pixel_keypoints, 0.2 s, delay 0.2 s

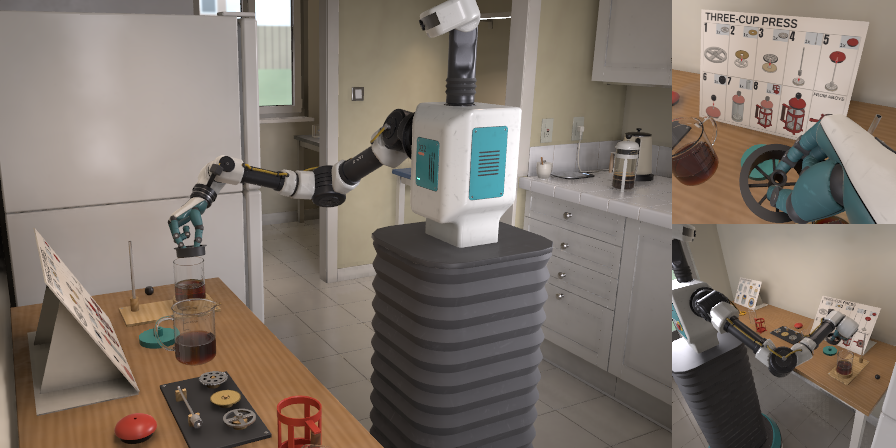R -367 58 1687, 26 92 -30, -90 11 -43, 5, tips 15 33 125, 15 61 126, 7 45 65, -10 42 58, -22 41 52. Base. Camera 686, 1 -97 -26

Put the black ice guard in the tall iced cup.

R345467509357531508350532510t500506498i501493498m500499501r500500500l500500500
